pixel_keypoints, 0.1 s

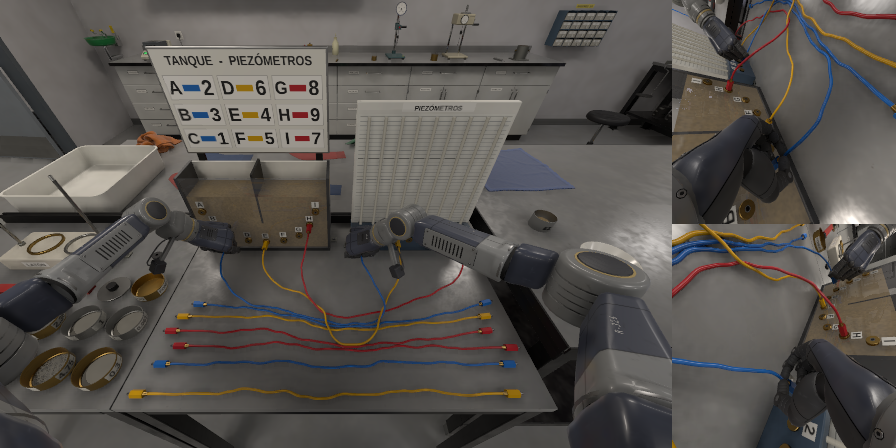R 76 91 764, 16 37 92, -99 6 15, 0, tips 19 40 106, 21 55 108, 6 46 61, -10 44 55, -23 43 50. L -324 79 751, -15 36 92, -99 -6 -14, 0, tips 17 -40 106, 19 -54 108, 7 -44 69, -10 -41 62, -22 -40 56. Base. Head 0 41. Camera 622, 0 -75 -66

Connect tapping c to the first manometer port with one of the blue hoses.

R521519509529543502519544503t500511494i500489493m500500500r500499501l501499501 L377518504385538502393538502t501496498i500503498m500500501r500500500l500500500 B500500500 E499500
